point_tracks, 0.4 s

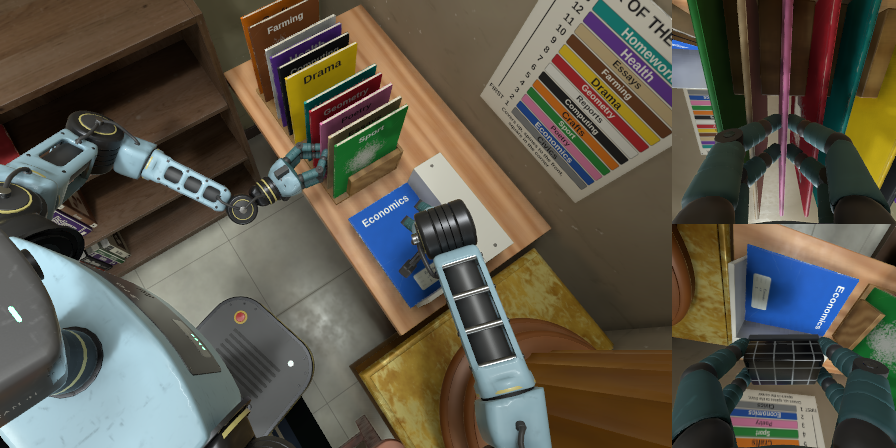R 187 18 746, 19 5 98, -75 -64 18, 67, tips 19 -42 132, 19 42 132, -19 41 132, -19 -42 132. L -32 -160 918, 79 -57 21, -61 -75 26, 0, tips 19 8 130, 19 -8 131, -19 -9 130, -19 7 130. Base. Camera 1724, 3 -31 -95
0: (439.0, 230.6, 0.628)
1: (453.8, 247.4, 0.738)
2: (416.7, 217.6, 0.754)
3: (0.019, -0.042, 0.132)
4: (0.019, 0.042, 0.132)
5: (-0.019, 0.041, 0.132)
6: (-0.019, -0.042, 0.132)
10: (278.2, 182.4, 0.893)
11: (318.4, 150.6, 0.920)
12: (323.6, 156.7, 0.915)
13: (0.019, 0.008, 0.130)
14: (0.019, -0.008, 0.131)
15: (-0.019, -0.009, 0.130)
16: (-0.019, 0.007, 0.130)
base: (0.000, 0.000, 0.000)

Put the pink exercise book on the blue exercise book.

0: (438.9, 230.6, 0.628)
1: (450.6, 244.9, 0.739)
2: (419.6, 220.0, 0.752)
3: (0.019, -0.023, 0.130)
4: (0.019, 0.010, 0.126)
5: (-0.019, 0.011, 0.126)
6: (-0.019, -0.010, 0.126)
10: (256.6, 192.6, 0.873)
11: (298.6, 160.0, 0.901)
12: (303.8, 166.5, 0.896)
13: (0.019, -0.013, 0.118)
14: (0.019, 0.024, 0.108)
15: (-0.019, 0.023, 0.109)
16: (-0.019, -0.023, 0.109)
